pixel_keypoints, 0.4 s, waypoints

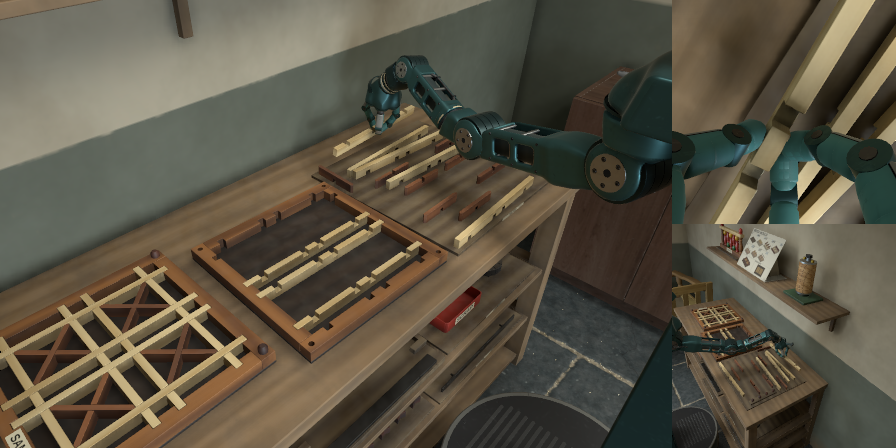R 122 -268 1466, -3 61 79, 74 54 -39, 7, tips 0 -22 151, 6 3 149, -6 3 149. Base. Camera 745, 0 -80 -60

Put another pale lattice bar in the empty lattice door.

R565297515559347513563351515t500521489i480488484m520488484 B500500500
